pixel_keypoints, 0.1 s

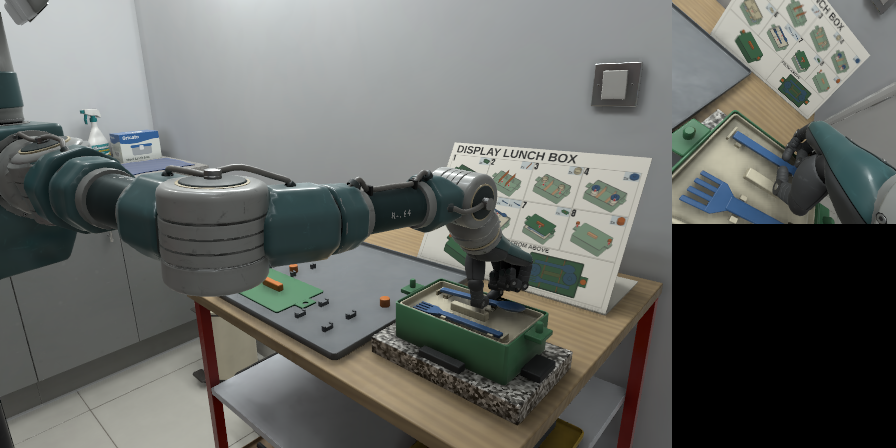R 238 126 732, 8 96 26, 73 -24 64, 2, tips 18 34 106, 19 57 108, 7 44 65, -10 42 58, -22 41 52. Base. Camera 434, -4 -95 -30

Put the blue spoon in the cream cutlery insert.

R652512501649625502654619498t500501500i501499499r500500500l500500500 B500500500
